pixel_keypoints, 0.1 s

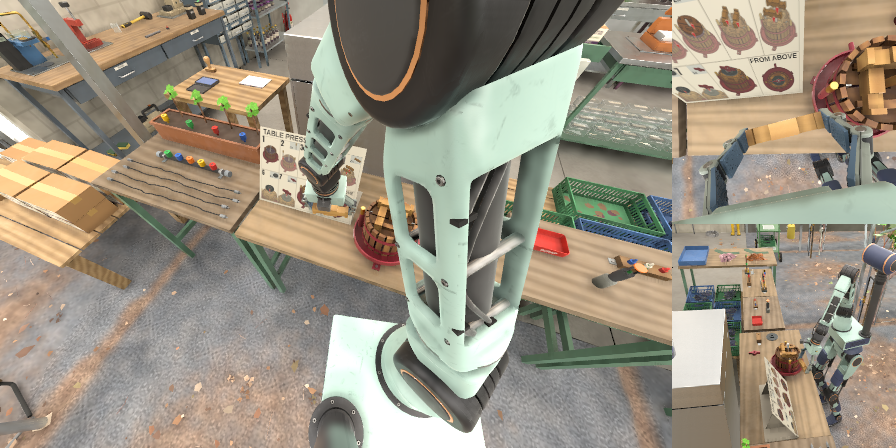R -17 -50 708, 4 24 97, 99 13 -8, 113. Base. Camera 1540, 0 -57 -82

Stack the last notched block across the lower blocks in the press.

R507437451488458462528468455 B500500500
